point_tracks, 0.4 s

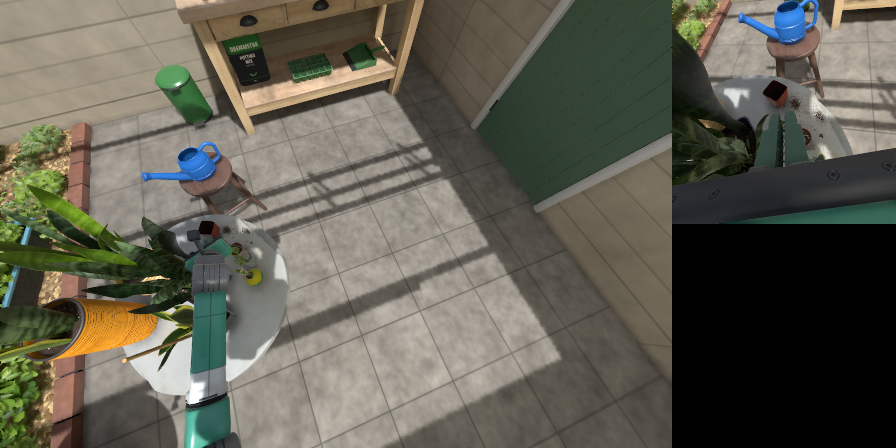R -402 56 706, -48 -33 81, 78 -59 23, 4. Camera 1524, 0 -36 -93
0: (208.6, 258.3, 0.608)
1: (204.0, 243.3, 0.703)
2: (211.0, 238.6, 0.709)

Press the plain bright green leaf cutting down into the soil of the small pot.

0: (208.7, 259.0, 0.609)
1: (203.8, 244.2, 0.703)
2: (211.6, 239.0, 0.709)
